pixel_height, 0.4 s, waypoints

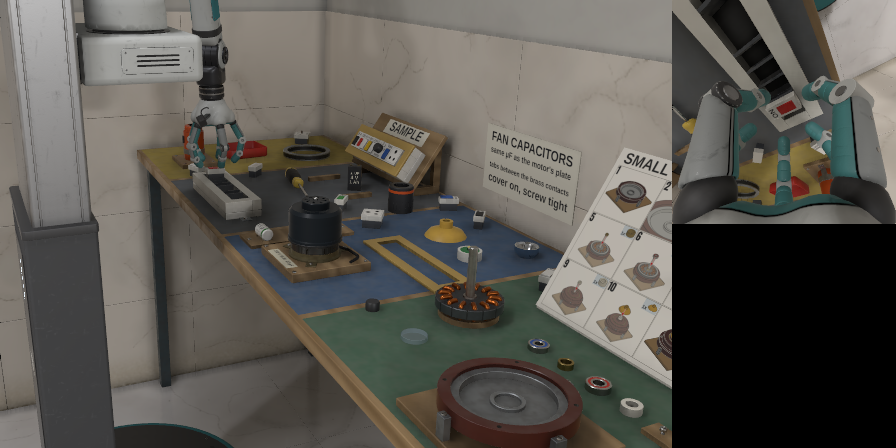R -287 459 1824, 1 100 5, -50 -4 87, 59, tips 0 -39 146, 44 -14 146, 22 30 146, -22 30 146, -43 -14 146. Base. Camera 544, 1 32 95, 100 -2 0

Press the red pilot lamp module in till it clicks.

R218149098518452491529t500487500i513496500m509512500r491512500l487496500
